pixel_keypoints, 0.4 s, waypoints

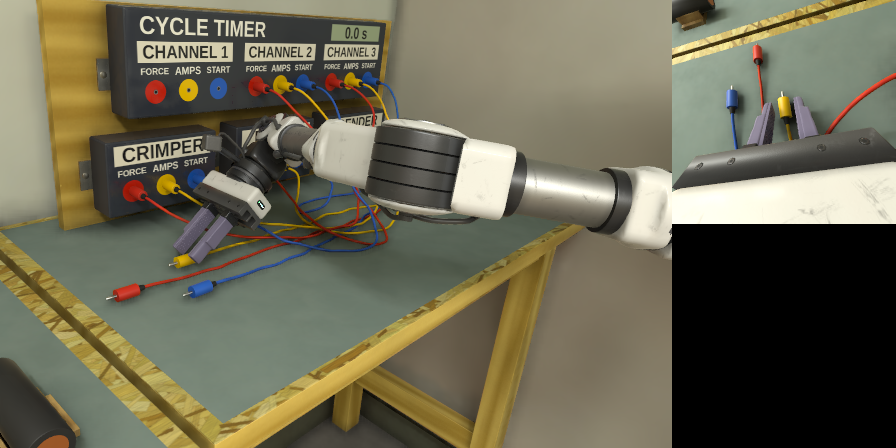R -211 36 801, -57 76 -32, -74 -31 59, 28. Base. Camera 378, 9 -92 -38

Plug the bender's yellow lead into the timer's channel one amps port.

R406453504359548515351540494
